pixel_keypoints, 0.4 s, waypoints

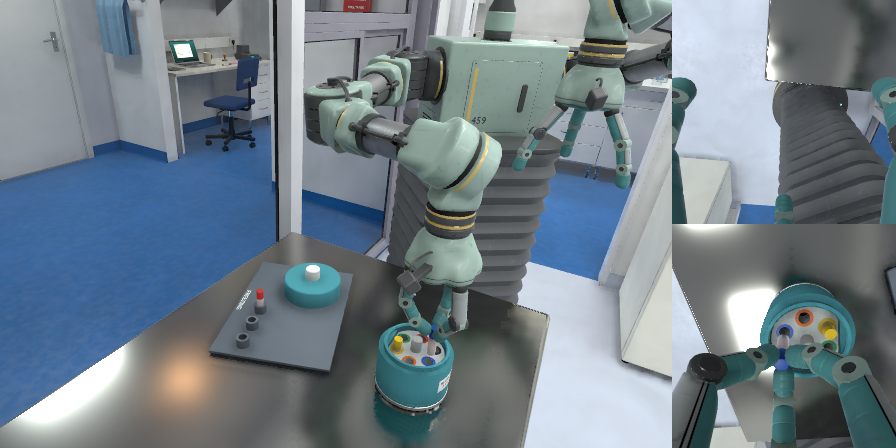R 134 140 600, -2 90 43, -37 -41 84, 8, tips 0 -13 146, 9 5 146, -11 6 146. L 371 -97 698, -5 89 45, -99 1 -13, 142, tips 0 82 147, 71 -41 147, -71 -41 147. Base. Camera 517, 5 -89 -45

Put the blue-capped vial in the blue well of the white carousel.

R604550512598669517590656506t500508497i490494494m509494495 L753293500682408500775409500 B500500500
